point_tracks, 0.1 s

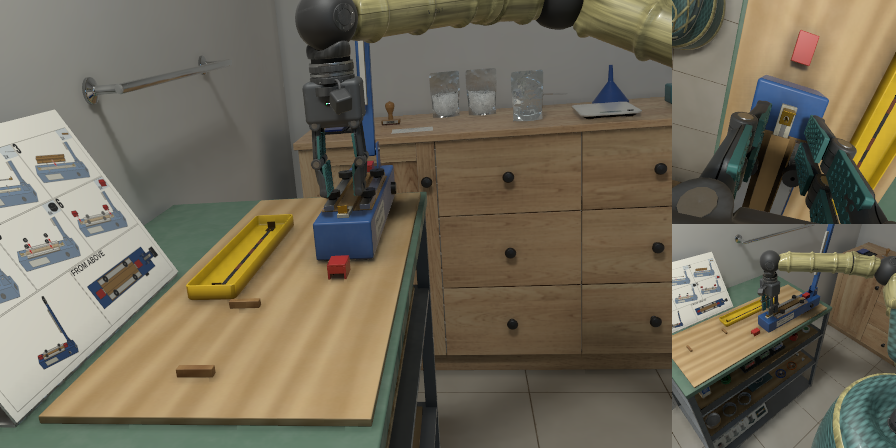R 10 -64 1046, 10 96 28, -98 5 18, 36. Base. Camera 353, -10 -96 -28
0: (333.5, 98.0, 1.012)
1: (360.5, 178.5, 1.041)
2: (322.9, 180.8, 1.051)
base: (0.000, 0.000, 0.000)

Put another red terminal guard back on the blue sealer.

0: (327.6, 111.0, 0.966)
1: (355.9, 195.1, 0.994)
2: (316.6, 197.3, 1.004)
